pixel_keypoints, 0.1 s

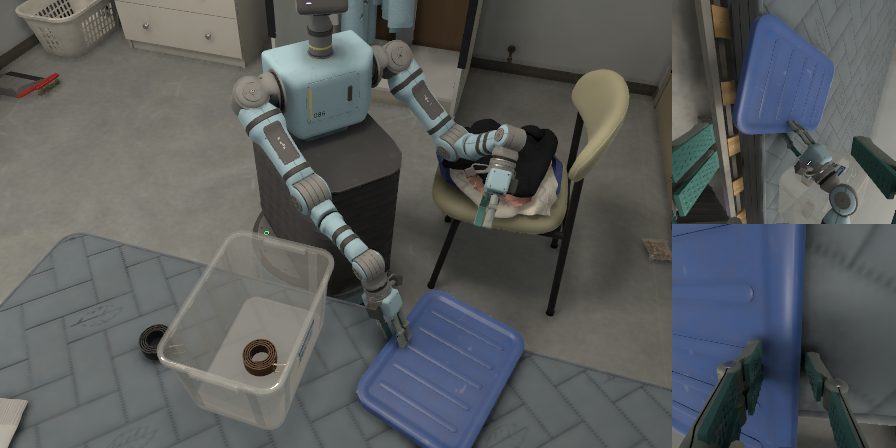R 152 283 1374, 33 80 50, -74 -11 66, 42. L 372 10 1350, -26 96 6, -19 1 -98, 120. Camera 1216, 0 -69 -72

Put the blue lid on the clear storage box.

R545612500562665510554662491 L659435500
